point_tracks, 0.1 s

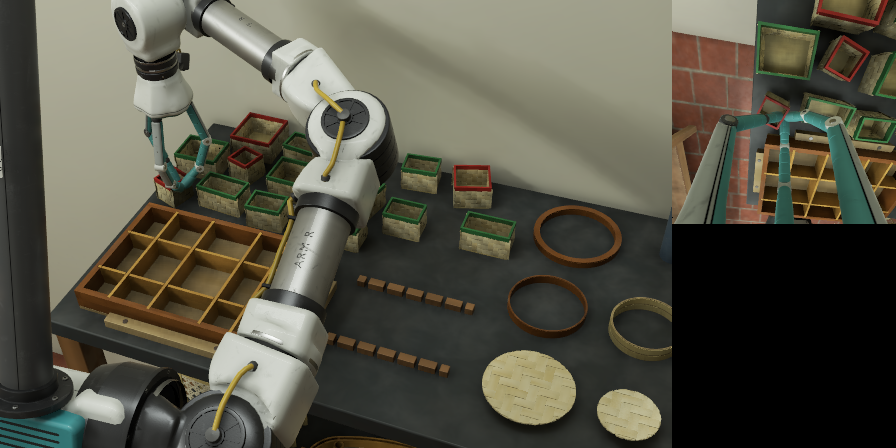R -242 -64 1418, 4 75 66, 72 43 -54, 0, tips 0 -7 199, 5 3 199, -4 3 199. Base. Camera 920, -4 -75 -66
0: (166.6, 117.8, 1.339)
1: (175.1, 178.9, 1.424)
2: (183.3, 184.2, 1.413)
3: (0.000, -0.007, 0.199)
4: (0.005, 0.003, 0.199)
5: (-0.004, 0.003, 0.199)
base: (0.000, 0.000, 0.000)

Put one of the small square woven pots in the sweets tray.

0: (166.5, 117.7, 1.339)
1: (173.1, 177.5, 1.426)
2: (185.3, 185.4, 1.410)
3: (0.000, 0.007, 0.194)
4: (-0.011, -0.007, 0.191)
5: (0.012, -0.007, 0.191)
